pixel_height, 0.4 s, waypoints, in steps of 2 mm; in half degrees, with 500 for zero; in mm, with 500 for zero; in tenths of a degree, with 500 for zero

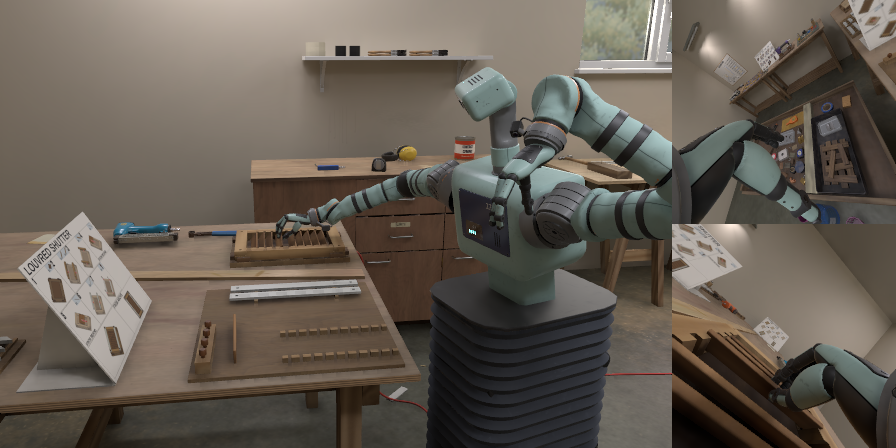R -192 586 1882, -61 78 -11, -79 -62 -3, 1, tips 13 32 105, 21 45 106, 5 46 105. L 284 240 882, 0 100 0, 74 -1 67, 81, tips 13 10 103, 18 -89 104, 3 -90 105. Base. Camera 1441, 0 28 96, 100 0 0

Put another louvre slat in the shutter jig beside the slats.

R278237424500500500499t503514495i498492497m500493497 L512214600500500500500 B500500500
